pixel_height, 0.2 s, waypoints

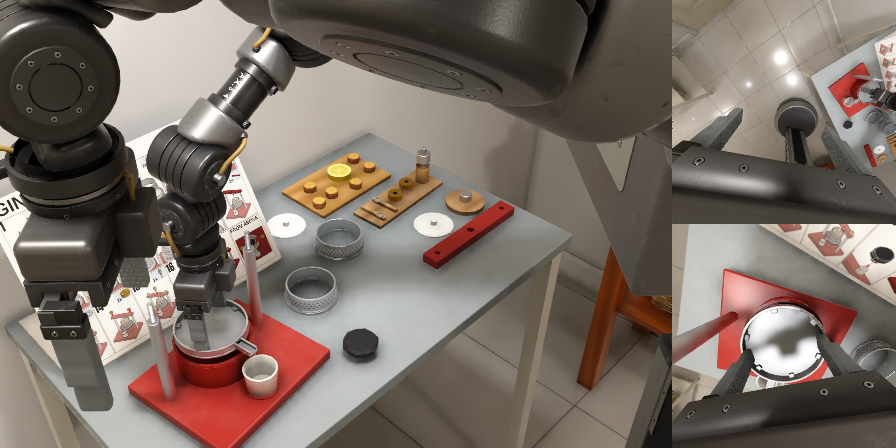R -206 808 816, 0 100 0, 13 0 99, 87. L -168 391 390, 0 100 0, 1 0 100, 110. Base. Camera 909, -2 61 79, 100 2 0

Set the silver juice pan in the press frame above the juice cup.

R210323097500500500506 L115327518 B500500500
